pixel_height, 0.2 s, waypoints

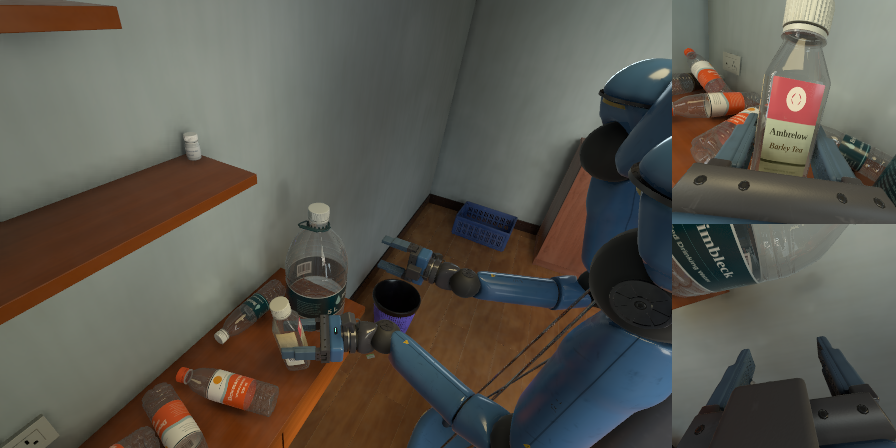R 174 596 754, -87 0 49, 0 -100 0, 78. L -71 650 493, -100 2 -6, -6 -3 100, 60. Camera 760, 3 56 83, 100 -6 0

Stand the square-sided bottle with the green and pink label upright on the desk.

R384252164 L290339103496507522496
